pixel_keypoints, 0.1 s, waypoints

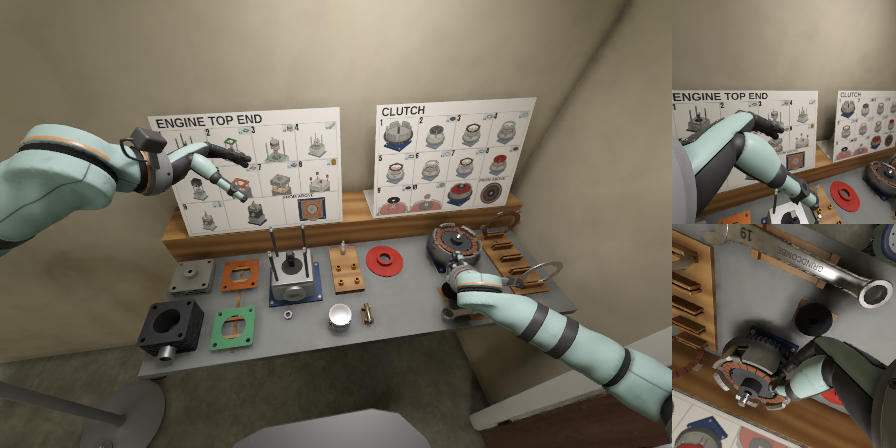R 316 85 676, 26 -66 70, -13 70 70, 0, tips 13 31 105, 14 47 106, 6 38 53. L -155 -79 427, 76 32 57, 18 73 -66, 81, tips 13 10 103, 18 -89 104, 3 -89 105. Base. Camera 1446, 1 -70 -71

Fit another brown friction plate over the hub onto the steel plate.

R622604500621542496615551504t500496500i499505500m500501502 L325374497405458498408403498 B500500500
